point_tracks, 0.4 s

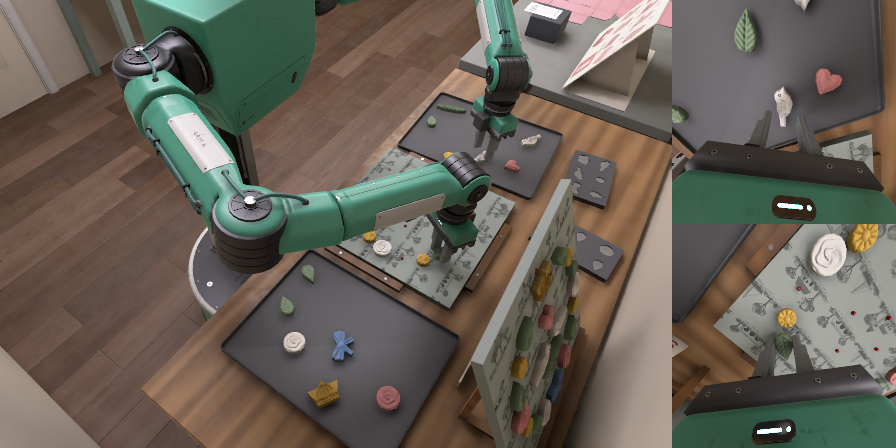R 215 55 937, 0 63 77, -39 -71 58, 25. L 368 -188 1139, 0 63 77, 39 71 -58, 37. Base. Camera 810, 0 -63 -77
0: (451.6, 211.8, 0.844)
1: (445.6, 258.4, 0.924)
2: (434.2, 241.9, 0.950)
10: (495.8, 108.0, 1.046)
11: (489.3, 154.9, 1.123)
12: (476.0, 140.9, 1.156)
base: (0.000, 0.000, 0.000)

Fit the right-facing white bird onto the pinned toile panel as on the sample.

0: (453.2, 209.9, 0.847)
1: (444.1, 251.9, 0.934)
2: (439.5, 244.4, 0.946)
10: (496.8, 107.1, 1.048)
11: (490.7, 154.0, 1.125)
12: (476.8, 140.2, 1.157)
